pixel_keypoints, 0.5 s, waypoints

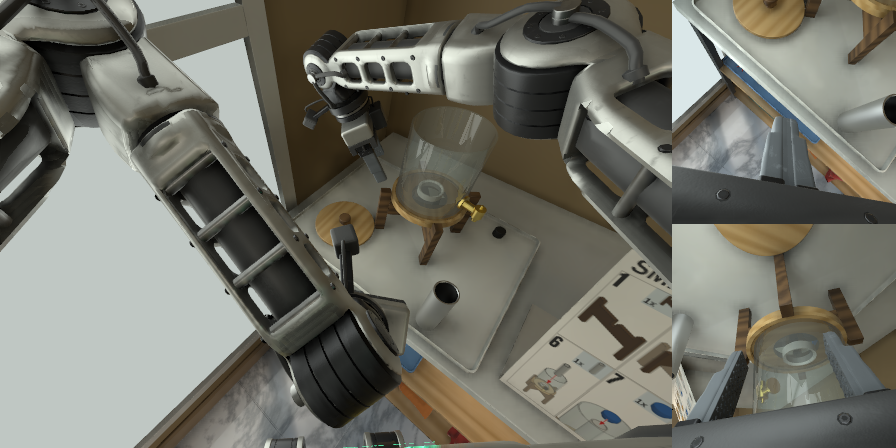R 86 -123 550, 46 58 67, 4 -77 63, 70. L 30 108 397, 11 7 99, 98 14 -12, 0. Base. Head -3 52. Camera 1333, 0 -62 -78

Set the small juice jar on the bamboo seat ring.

R514374590539460582536418574 L515646501528613500511608501 B500500500 E500499
